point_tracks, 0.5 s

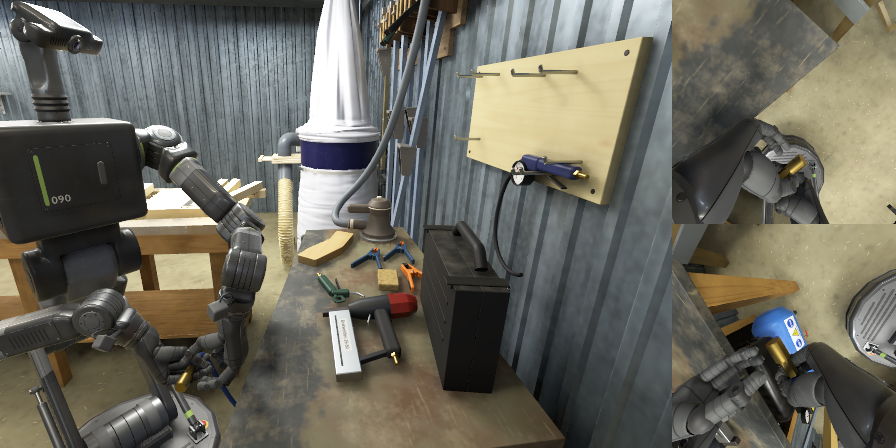R -268 283 749, 93 6 37, -10 99 9, 0, tips 19 56 118, 23 61 126, 5 43 119, -11 44 56, -22 42 51. L -264 279 686, -81 56 18, -58 -80 -13, 38, tips 15 -20 124, 23 -73 125, 6 -73 125, -10 -41 66, -21 -39 60. Camera 522, 0 -94 -33
0: (140.1, 364.7, 0.704)
1: (205.8, 355.0, 0.748)
2: (205.1, 364.3, 0.749)
3: (0.019, 0.056, 0.118)
4: (0.023, 0.061, 0.126)
5: (0.005, 0.043, 0.119)
6: (-0.011, 0.044, 0.056)
7: (-0.022, 0.042, 0.051)
10: (244.3, 338.4, 0.664)
11: (186.3, 358.3, 0.683)
12: (205.5, 381.2, 0.690)
13: (0.015, -0.020, 0.124)
14: (0.023, -0.073, 0.125)
15: (0.006, -0.073, 0.125)
16: (-0.010, -0.041, 0.066)
17: (-0.021, -0.039, 0.060)

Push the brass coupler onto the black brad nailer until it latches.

0: (140.0, 364.5, 0.704)
1: (205.6, 354.9, 0.748)
2: (205.0, 364.1, 0.749)
3: (0.019, 0.068, 0.111)
4: (0.021, 0.044, 0.119)
5: (0.005, 0.042, 0.119)
6: (-0.011, 0.044, 0.055)
7: (-0.021, 0.042, 0.051)
10: (236.0, 344.9, 0.667)
11: (180.0, 366.0, 0.687)
12: (196.1, 384.8, 0.694)
13: (0.015, -0.028, 0.123)
14: (0.023, -0.067, 0.125)
15: (0.006, -0.069, 0.125)
16: (-0.011, -0.041, 0.066)
